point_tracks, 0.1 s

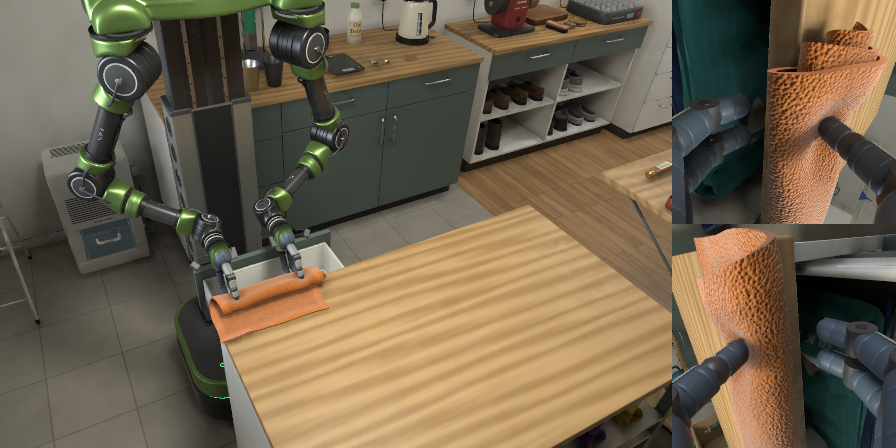R -279 198 1502, 35 92 -18, -30 29 91, 46, tips 0 -33 145, 12 30 146, -12 30 146. L -109 149 1571, 35 92 -19, 29 -30 -91, 47, tips 0 33 145, 12 -31 146, -12 -31 146. Base. Camera 1901, 2 -78 -62
0: (219.2, 254.7, 1.524)
1: (234.4, 293.4, 1.472)
2: (231.3, 297.6, 1.532)
3: (0.000, -0.033, 0.145)
4: (0.012, 0.030, 0.146)
5: (-0.012, 0.030, 0.146)
10: (282.7, 236.5, 1.594)
11: (299.4, 272.7, 1.541)
12: (294.1, 277.7, 1.601)
13: (0.000, 0.033, 0.145)
14: (0.012, -0.031, 0.146)
15: (-0.012, -0.031, 0.146)
base: (0.000, 0.000, 0.000)

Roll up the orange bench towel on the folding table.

0: (219.2, 256.0, 1.528)
1: (234.3, 293.5, 1.473)
2: (232.1, 298.6, 1.525)
3: (0.000, -0.028, 0.145)
4: (0.012, 0.025, 0.146)
5: (-0.012, 0.025, 0.146)
10: (282.6, 237.8, 1.598)
11: (299.4, 272.6, 1.540)
12: (295.1, 278.6, 1.595)
13: (0.000, 0.029, 0.145)
14: (0.012, -0.029, 0.146)
15: (-0.012, -0.028, 0.146)
